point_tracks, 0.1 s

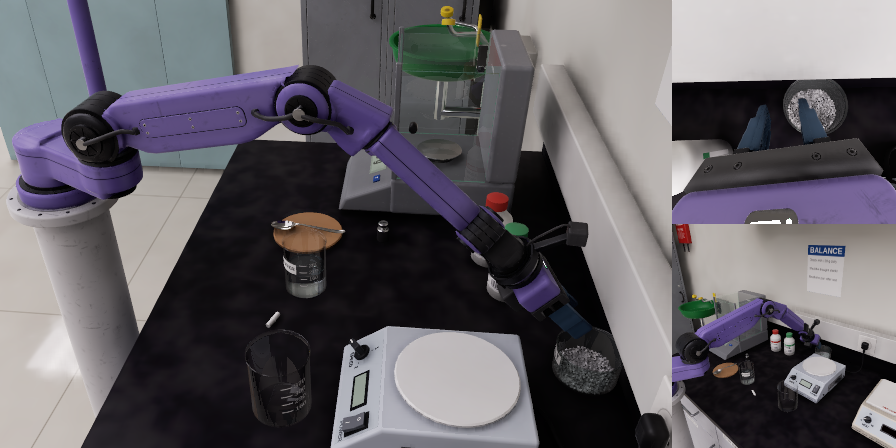R 334 130 909, 70 57 44, 7 55 -83, 40. Camera 686, -1 -83 -56
0: (522.4, 269.3, 0.856)
1: (562.9, 300.8, 0.934)
2: (579.0, 329.4, 0.883)

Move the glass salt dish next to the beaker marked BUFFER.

0: (528.2, 277.3, 0.862)
1: (568.0, 307.8, 0.940)
2: (584.2, 336.7, 0.890)
